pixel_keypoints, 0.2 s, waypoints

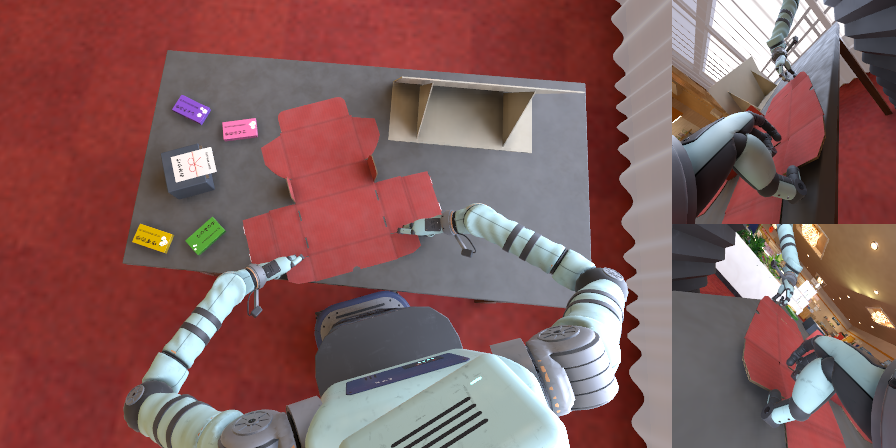R 206 27 1106, -29 19 94, -96 -9 -28, 26, tips 14 13 90, 13 67 91, 5 37 62. L -120 115 1092, 28 4 96, -79 58 21, 26, tips 14 -13 90, 13 -68 91, 5 -37 62. Base. Camera 1886, -2 -21 -98

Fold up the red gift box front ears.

R597502506579514504567512505t500500500i500500500m500500500 L435568506450567504460556504t500499500i500499500m500500500 B500500500
